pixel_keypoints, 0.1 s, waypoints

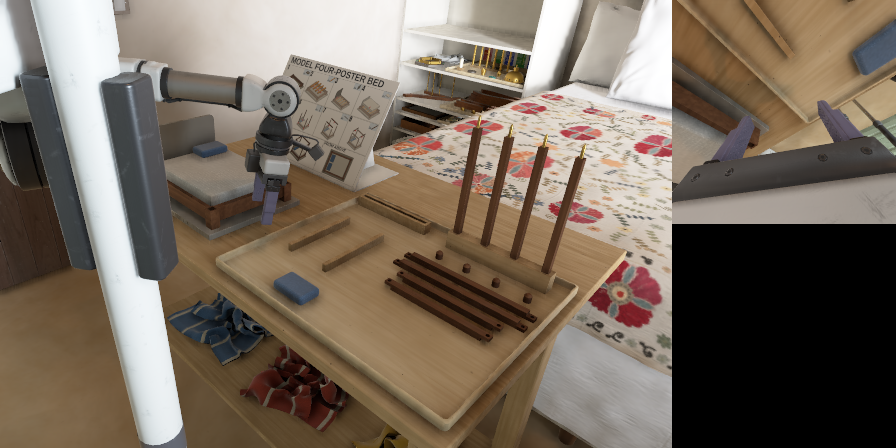R -147 -35 1003, -22 87 44, 30 49 -82, 90. Base. Camera 571, 5 -87 -49

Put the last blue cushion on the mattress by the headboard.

R454425437431495433458535439 B500500500
